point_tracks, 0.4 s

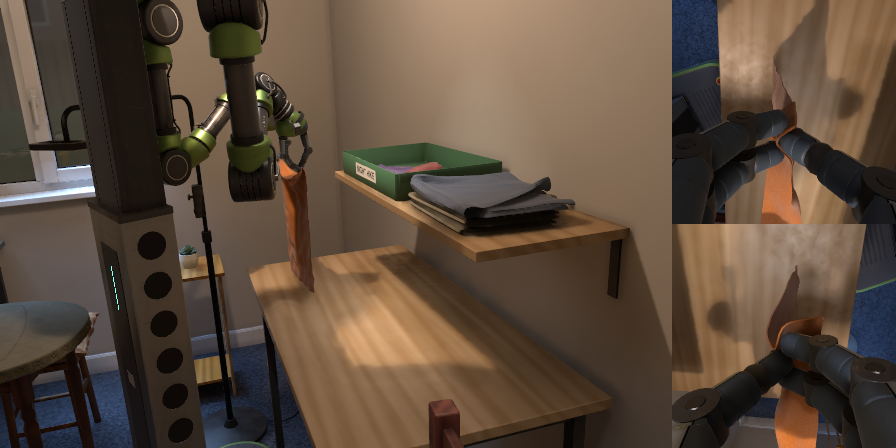R -106 -164 1587, 16 94 29, -92 25 -31, 0, tips 0 -3 146, 12 6 147, -12 2 146. L -187 -215 1789, 16 94 29, 95 -23 22, 0, tips 0 7 143, 12 -6 145, -12 -6 145. Base. Camera 670, -6 -96 -27
0: (290.1, 122.8, 1.552)
1: (301.0, 164.2, 1.590)
2: (294.4, 165.7, 1.584)
3: (0.000, -0.003, 0.146)
4: (0.012, 0.006, 0.147)
5: (-0.012, 0.002, 0.146)
10: (269.0, 118.3, 1.755)
11: (279.4, 155.1, 1.792)
12: (273.3, 156.4, 1.787)
13: (0.000, 0.007, 0.143)
14: (0.012, -0.006, 0.145)
15: (-0.012, -0.006, 0.145)
base: (0.000, 0.000, 0.000)

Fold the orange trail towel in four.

0: (289.8, 122.6, 1.550)
1: (300.8, 164.1, 1.589)
2: (294.2, 165.6, 1.582)
3: (0.000, 0.010, 0.139)
4: (0.012, -0.005, 0.142)
5: (-0.012, -0.007, 0.142)
10: (268.7, 118.1, 1.753)
11: (279.1, 154.9, 1.790)
12: (273.0, 156.2, 1.786)
13: (0.000, 0.000, 0.140)
14: (0.012, -0.001, 0.143)
15: (-0.012, -0.001, 0.143)
base: (-0.045, -0.048, -0.002)
